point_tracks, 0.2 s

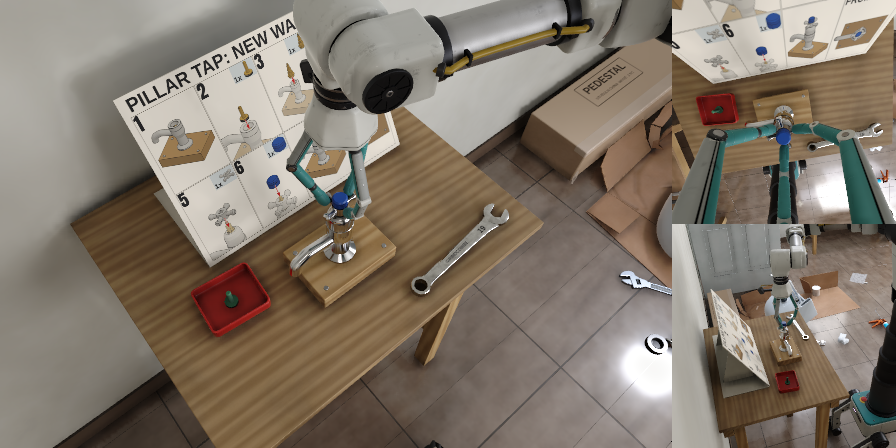R 6 -34 757, 0 54 84, 100 3 -2, 28, tips 0 -20 200, 18 10 199, -18 11 200. Base. Camera 1633, 0 -53 -85
0: (339.8, 141.4, 0.656)
1: (322.2, 197.9, 0.757)
2: (356.6, 198.8, 0.756)
3: (0.000, -0.020, 0.200)
4: (0.018, 0.010, 0.199)
5: (-0.018, 0.011, 0.200)
base: (0.000, 0.000, 0.000)

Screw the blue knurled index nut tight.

0: (339.6, 142.2, 0.655)
1: (323.5, 198.0, 0.757)
2: (355.2, 199.1, 0.756)
3: (0.000, -0.017, 0.200)
4: (0.016, 0.009, 0.199)
5: (-0.015, 0.009, 0.200)
